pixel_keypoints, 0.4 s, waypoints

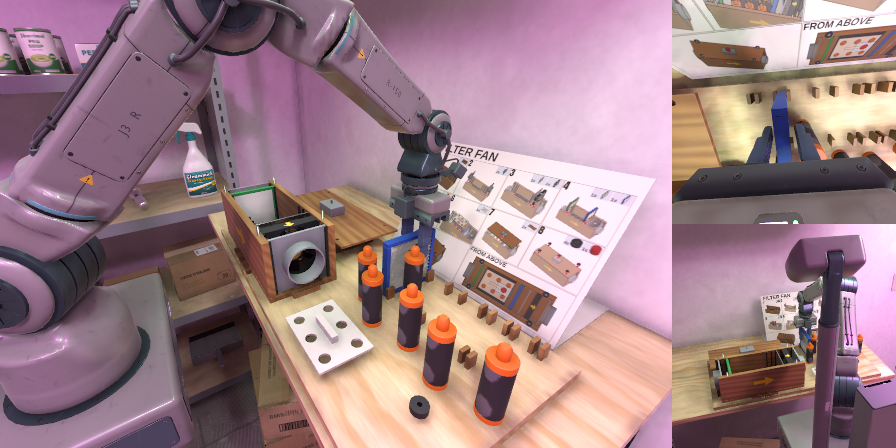R 156 46 616, 3 90 43, 49 35 -79, 32. Base. Camera 416, -4 -90 -42

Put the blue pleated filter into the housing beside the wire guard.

R581465516567539515585555516 B500500500
